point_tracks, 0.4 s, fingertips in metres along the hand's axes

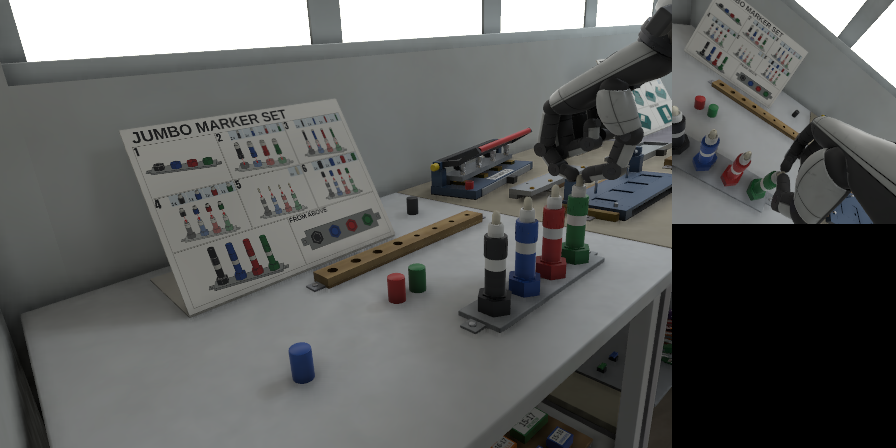R 356 -61 665, 9 95 31, -57 -21 80, 0, tips 24 53 154, 26 78 157, 9 64 89, -14 60 79, -31 60 72. Base. Camera 1167, -10 -94 -32
0: (586.1, 96.2, 0.627)
1: (586.4, 182.3, 0.657)
2: (572.8, 180.4, 0.673)
3 thumb: (0.024, 0.053, 0.154)
4 index: (0.026, 0.078, 0.157)
5 middle: (0.009, 0.064, 0.089)
6 ring: (-0.014, 0.060, 0.079)
7 little: (-0.031, 0.060, 0.072)
base: (0.000, 0.000, 0.000)

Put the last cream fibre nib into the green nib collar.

0: (586.3, 96.4, 0.627)
1: (587.9, 182.6, 0.655)
2: (571.8, 180.4, 0.674)
3 thumb: (0.024, 0.049, 0.154)
4 index: (0.025, 0.083, 0.157)
5 middle: (0.009, 0.064, 0.090)
6 ring: (-0.014, 0.060, 0.080)
7 little: (-0.030, 0.059, 0.072)
